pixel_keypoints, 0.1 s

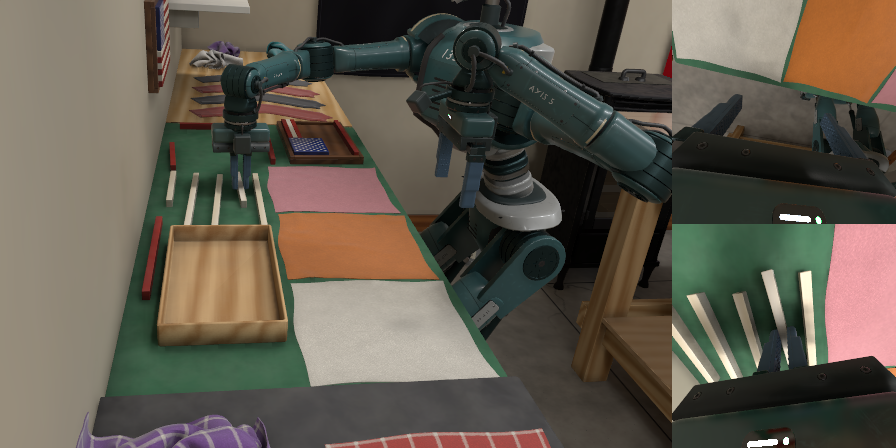R -197 -86 1339, -7 90 43, 97 -4 23, 11. L 183 -62 1007, -8 90 43, -16 -44 88, 110. Base. Camera 535, 8 -90 -43

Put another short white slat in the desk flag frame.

R404348498399433498411432497
